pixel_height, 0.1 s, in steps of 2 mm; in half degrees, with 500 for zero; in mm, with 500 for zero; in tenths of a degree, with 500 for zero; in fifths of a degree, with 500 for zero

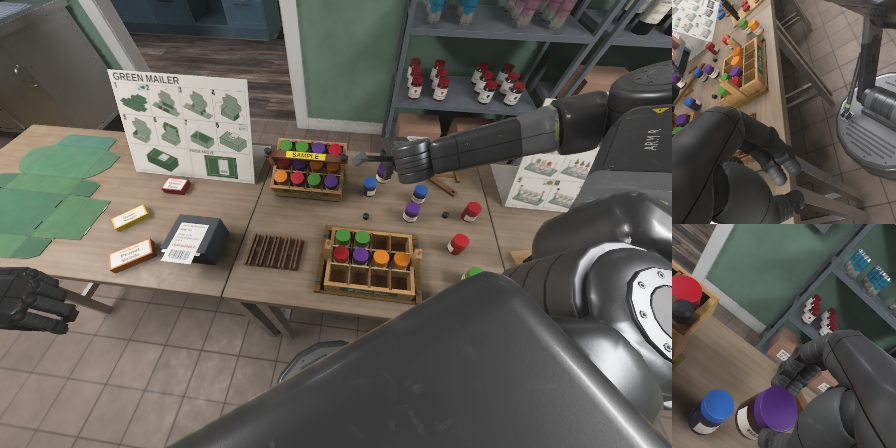R 138 486 512, 1 97 26, 5 -26 96, 34, tips 15 21 124, 24 70 125, 7 70 125, -10 43 56, -22 42 51. L -440 412 89, 0 100 0, -99 0 -13, 10, tips 15 -34 125, 24 -60 125, 6 -59 125, -10 -40 66, -21 -39 59. Base. Head -27 56. Camera 1459, 0 83 56, 100 0 0

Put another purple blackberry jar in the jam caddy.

R387179487483529502485t501517496i499491498m500491497r500500500l500500500 L051323524500500500499t500499500i500500500m500500500l500500500 B500500500
